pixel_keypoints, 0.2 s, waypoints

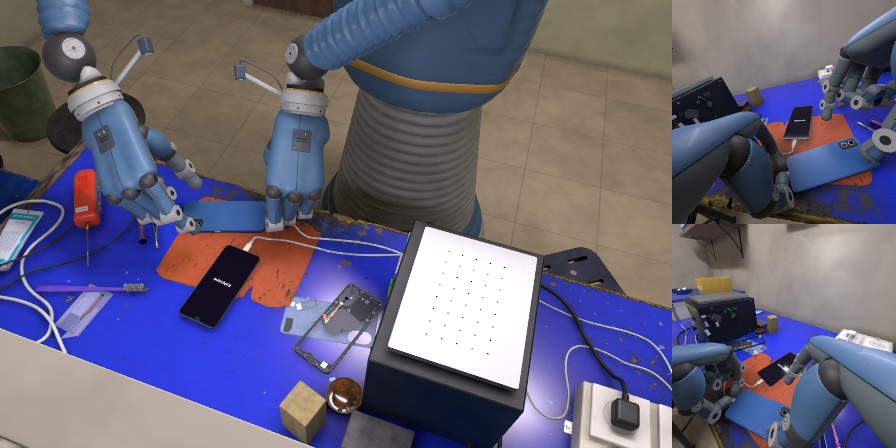R -271 -40 991, 48 50 72, 12 78 -61, 56, tips 26 19 198, 27 130 200, 11 70 119, -18 65 106. L -126 -14 1054, -25 64 72, -12 -76 64, 0, tips 29 -59 176, 33 -89 179, 11 -72 101, -19 -69 90. Camera 829, 2 -62 -79

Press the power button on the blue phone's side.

R307411500356443502354492498t500499500i500500500m500500500r500500500 L447424499436483499436494499t501493497i501508496m500500500r500500500
